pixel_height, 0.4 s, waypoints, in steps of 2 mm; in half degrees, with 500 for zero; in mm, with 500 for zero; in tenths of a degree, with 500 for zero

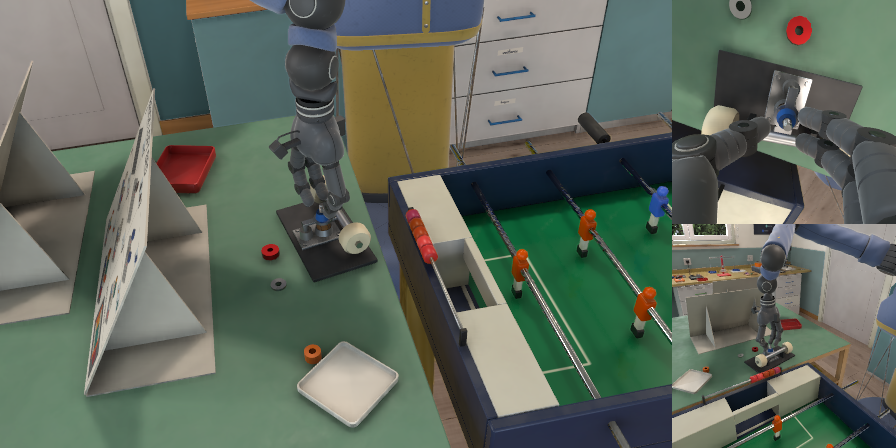R -70 729 947, -2 100 3, -52 -4 85, 27, tips 0 -26 177, 15 24 178, -15 24 178. Base. Camera 1576, -4 64 77, 100 6 0

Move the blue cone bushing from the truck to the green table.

R322209413499500500500t500500500i500500500m500500500 B500500500
